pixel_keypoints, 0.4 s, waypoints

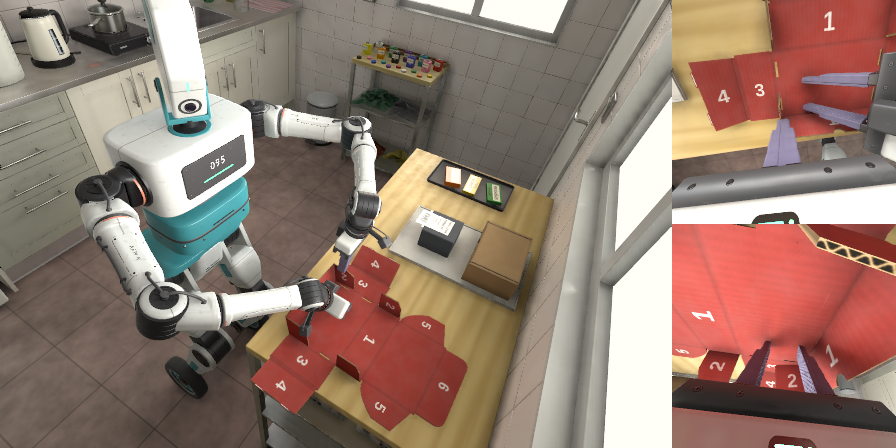R 8 224 1094, 27 25 93, -83 -43 35, 49. L 19 124 1098, -20 66 73, -52 55 -65, 0. Base. Camera 932, 8 -72 -69

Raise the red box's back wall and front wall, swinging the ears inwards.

R488615515510631513488611514 L522522484511567482515557487 B500500500
